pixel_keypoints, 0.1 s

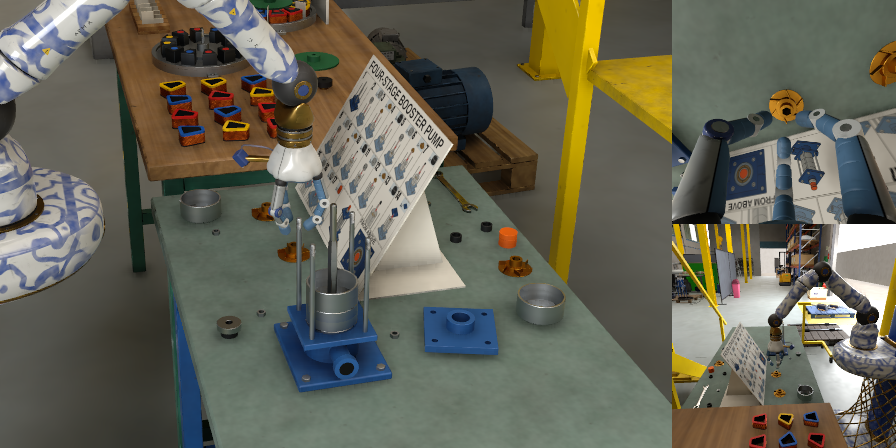R -72 -5 1900, -2 88 47, 55 -38 74, 32, tips 0 -24 147, 21 12 146, -20 12 147. Base. Camera 958, 2 -88 -47

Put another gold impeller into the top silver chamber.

R458405501449508501466491501t500500500i500500500m500500500
